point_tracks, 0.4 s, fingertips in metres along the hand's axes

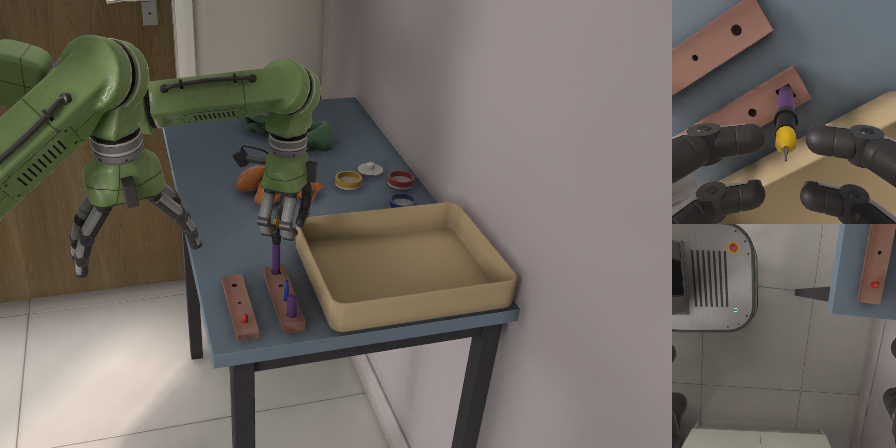R -263 28 982, -3 77 64, 92 -23 32, 126, tips 18 -74 147, 18 74 147, -18 74 147, -18 -74 147. L -84 10 1255, -5 85 52, 28 -49 82, 21, tips 19 19 130, 18 -19 130, -18 -18 131, -18 18 130. Base. Camera 789, 5 -85 -53
0: (121.5, 170.4, 0.905)
1: (78.4, 258.3, 0.959)
2: (189.8, 231.3, 1.006)
3 thumb: (0.018, -0.074, 0.147)
4 index: (0.018, 0.074, 0.147)
5 middle: (-0.018, 0.074, 0.147)
6 ring: (-0.018, -0.074, 0.147)
10: (286.6, 165.7, 1.192)
11: (289.3, 223.2, 1.272)
12: (281.1, 235.5, 1.238)
13 thumb: (0.019, 0.019, 0.130)
14 index: (0.018, -0.019, 0.130)
15 middle: (-0.018, -0.018, 0.131)
16 ring: (-0.018, 0.018, 0.130)
base: (0.000, 0.000, 0.000)

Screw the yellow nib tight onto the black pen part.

0: (121.4, 170.3, 0.905)
1: (78.1, 258.3, 0.958)
2: (189.6, 231.3, 1.006)
10: (284.7, 160.8, 1.205)
11: (277.1, 218.4, 1.282)
12: (290.9, 229.4, 1.254)
15 middle: (-0.018, -0.018, 0.130)
